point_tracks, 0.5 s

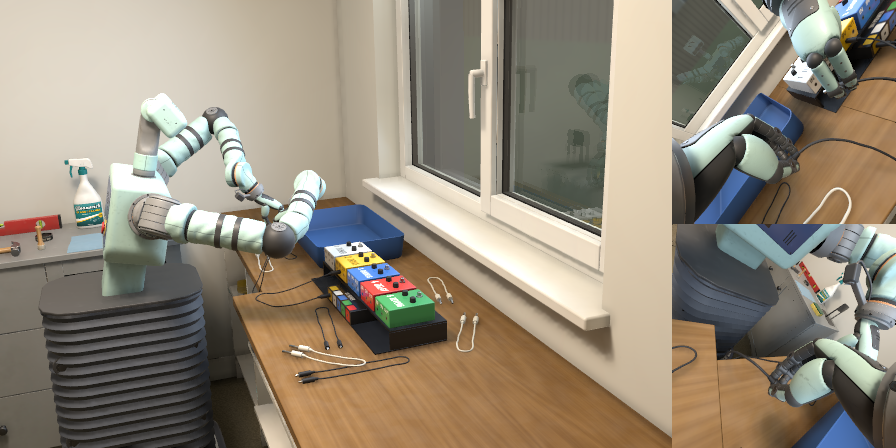R -153 50 2180, 5 96 29, -82 -12 55, 5, tips 13 30 104, 20 47 105, 6 48 105. L -194 12 2292, 5 96 29, -99 7 -8, 5, tips 13 -30 104, 21 -46 105, 5 -48 105. Base. Camera 804, -5 -96 -29
0: (281.0, 201.2, 2.145)
1: (287.3, 240.4, 2.173)
2: (280.8, 239.3, 2.187)
3: (0.013, 0.030, 0.104)
4: (0.020, 0.047, 0.105)
5: (0.006, 0.048, 0.105)
10: (270.5, 189.9, 2.258)
11: (269.3, 227.2, 2.291)
12: (277.3, 226.6, 2.293)
13: (0.013, -0.030, 0.104)
14: (0.021, -0.046, 0.105)
15: (0.005, -0.048, 0.105)
base: (0.000, 0.000, 0.000)

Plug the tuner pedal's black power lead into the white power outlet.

0: (283.5, 207.0, 2.040)
1: (287.6, 248.6, 2.065)
2: (285.0, 246.7, 2.083)
3: (0.015, 0.048, 0.097)
4: (0.018, 0.038, 0.102)
5: (0.004, 0.038, 0.101)
10: (298.0, 188.7, 2.235)
11: (297.5, 225.9, 2.273)
12: (303.2, 226.5, 2.264)
13: (0.015, -0.048, 0.096)
14: (0.018, -0.038, 0.101)
15: (0.004, -0.040, 0.101)
